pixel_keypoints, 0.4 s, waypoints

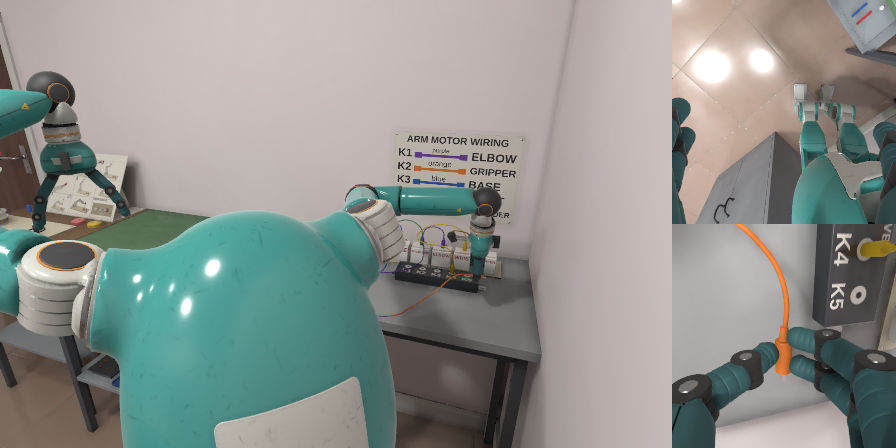R 385 136 1111, 11 80 59, 30 -59 75, 5, tips 0 -12 145, 12 10 146, -12 11 146. L -507 -18 812, 1 93 37, 91 -16 39, 126, tips 0 75 145, 12 -74 147, -12 -74 147. Base. Camera 1453, -1 -93 -36

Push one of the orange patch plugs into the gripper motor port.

R628505554624555561624549554t500515493i500488495m500489496 L233397500 B500500500
